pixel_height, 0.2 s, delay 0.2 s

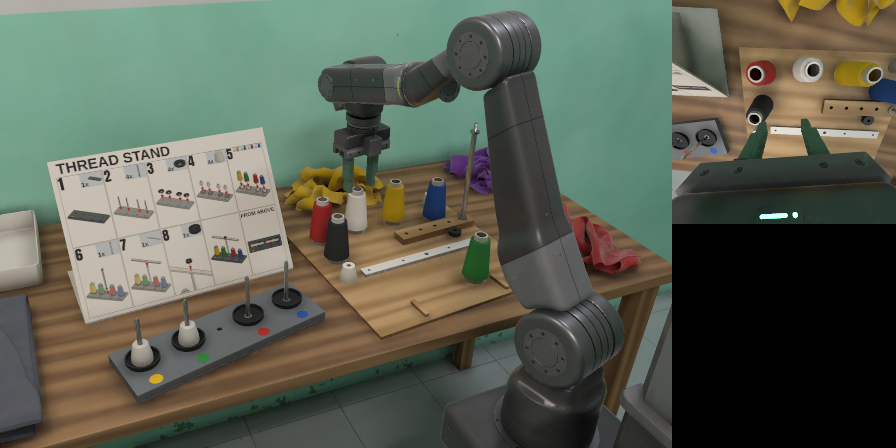R 68 606 1235, 0 100 0, 81 1 59, 48. Base. Camera 777, 2 50 87, 100 -3 0

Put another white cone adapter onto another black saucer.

R390166173500520499500 B500500500
